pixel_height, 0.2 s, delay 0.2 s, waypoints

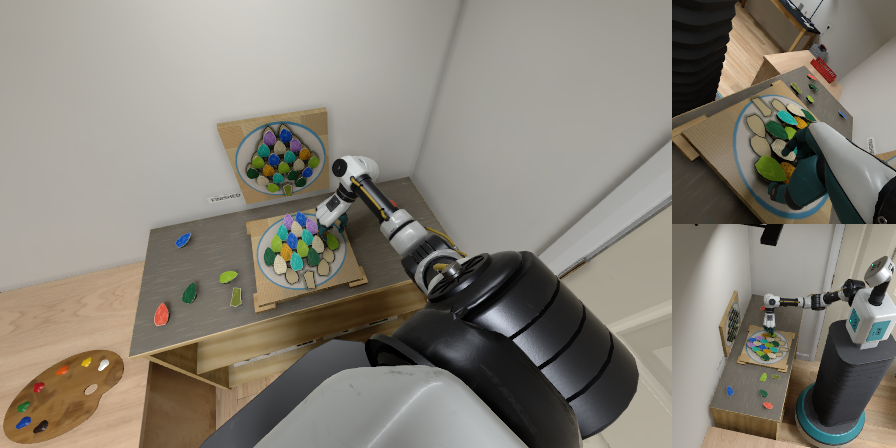R -11 675 486, 3 100 1, -87 3 -49, 26, tips 15 18 124, 15 75 125, 6 44 73, -10 41 64, -22 39 58. Base. Head -40 52. Camera 746, 0 79 61, 100 0 0

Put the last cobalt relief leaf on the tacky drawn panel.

R329224082499532501501t500500499i500500500m500500500r500500502l500500500 B500500500 E500500
